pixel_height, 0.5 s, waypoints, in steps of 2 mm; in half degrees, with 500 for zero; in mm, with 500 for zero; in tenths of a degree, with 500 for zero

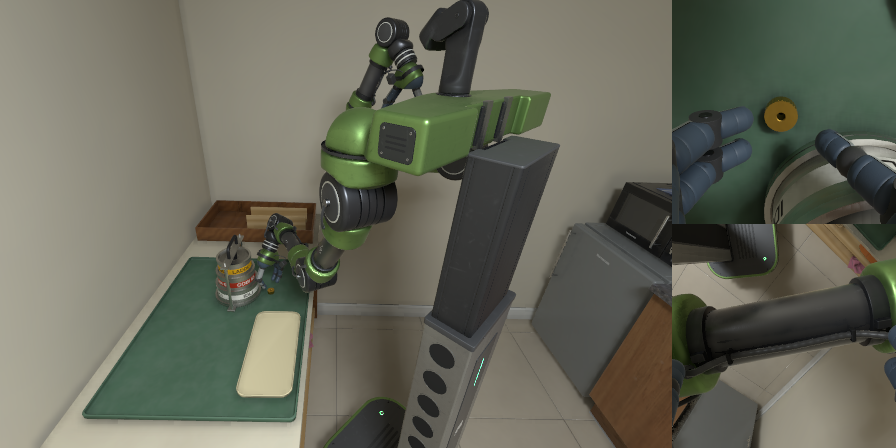R 208 184 1012, 0 100 0, -71 0 70, 126, tips 0 -75 146, 12 74 147, -12 74 147. L -233 815 1011, 0 100 -1, -59 -1 -81, 40, tips 0 29 146, 12 -28 147, -12 -28 147. Base. Camera 1697, 2 48 88, 100 -3 0

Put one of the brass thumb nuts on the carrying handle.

R402118757500500500500 L269281440500500500501t500500500i500500500m500500501 B500500500
